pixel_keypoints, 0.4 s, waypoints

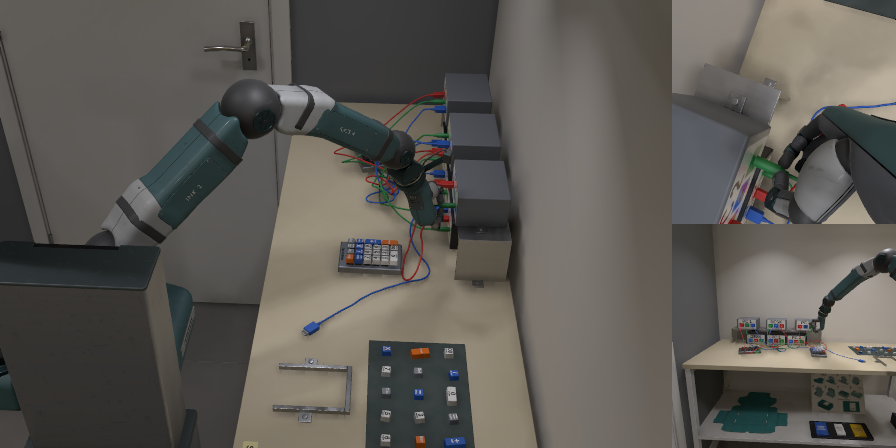R 227 -37 1801, 50 -4 87, -4 100 7, 0, tips 17 34 106, 19 54 108, 6 43 74. Base. Camera 1184, 0 -80 -60

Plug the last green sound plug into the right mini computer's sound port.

R584473500607465500606479500t504520488i504482486m500500495 B500500500
